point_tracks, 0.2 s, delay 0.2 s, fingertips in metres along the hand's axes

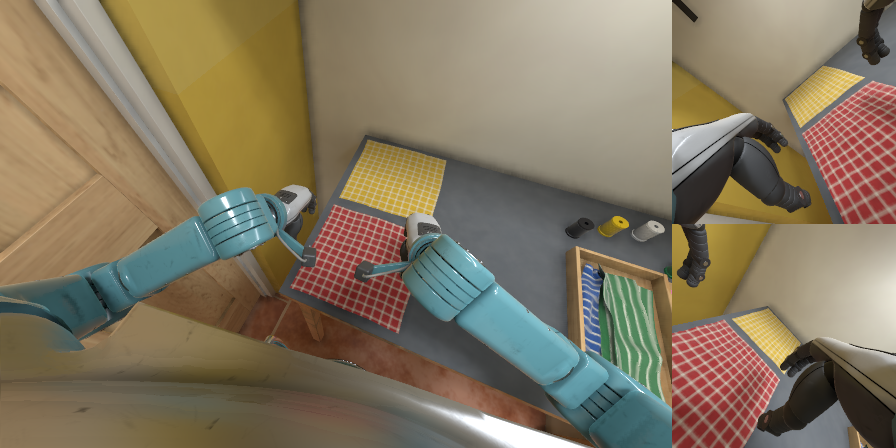R 135 53 501, 3 46 89, 28 -85 44, 69, tips 15 5 125, 21 89 125, 4 89 126. L -68 4 531, 3 46 89, -27 86 -44, 69, tips 15 -5 125, 22 -89 126, 4 -89 126. Base. Camera 1366, 0 -53 -85
0: (424.0, 221.2, 0.395)
1: (402.8, 273.4, 0.482)
2: (410.4, 230.8, 0.521)
3 thumb: (0.015, 0.005, 0.125)
4 index: (0.021, 0.089, 0.125)
5 middle: (0.004, 0.089, 0.126)
10: (290.3, 190.5, 0.425)
11: (293.1, 245.1, 0.511)
12: (308.0, 206.4, 0.550)
13 thumb: (0.015, -0.005, 0.125)
14 index: (0.022, -0.089, 0.126)
15 middle: (0.004, -0.089, 0.126)
base: (0.000, 0.000, 0.000)

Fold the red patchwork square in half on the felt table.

0: (424.8, 221.2, 0.395)
1: (403.3, 273.5, 0.482)
2: (410.8, 230.7, 0.521)
10: (291.1, 190.5, 0.425)
11: (293.6, 245.1, 0.511)
12: (308.5, 206.3, 0.551)
14 index: (0.021, -0.089, 0.126)
base: (-0.006, 0.007, 0.043)
